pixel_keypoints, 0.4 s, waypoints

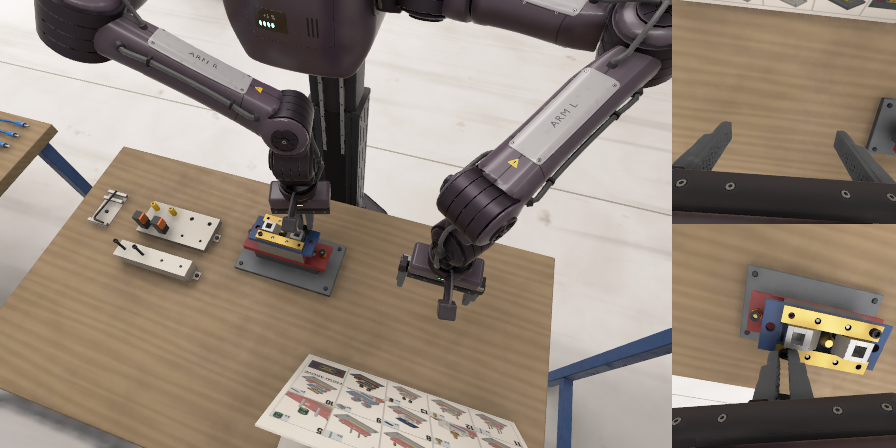R -65 -2 816, 2 50 87, -100 0 3, 9. L 179 119 714, 3 49 87, -95 -25 17, 110. Base. Camera 857, -3 -49 -87

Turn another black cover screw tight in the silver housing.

R463448499474499498465495501 L610556500 B500500500
